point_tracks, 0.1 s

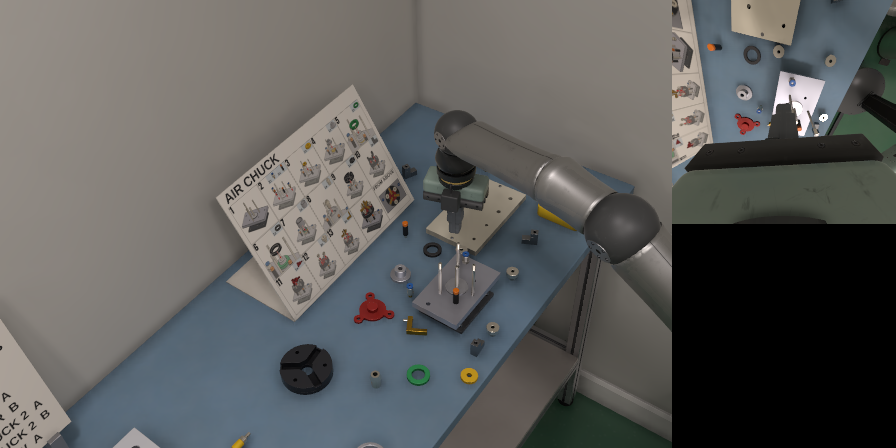R 227 3 1536, 9 71 70, 92 20 -33, 0. Base. Camera 1256, -9 -71 -70
0: (455.1, 177.1, 1.452)
1: (449.1, 223.5, 1.539)
2: (459.3, 225.6, 1.532)
base: (0.000, 0.000, 0.000)

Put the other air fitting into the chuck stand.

0: (445.7, 176.1, 1.442)
1: (432.7, 223.7, 1.529)
2: (458.0, 224.1, 1.522)
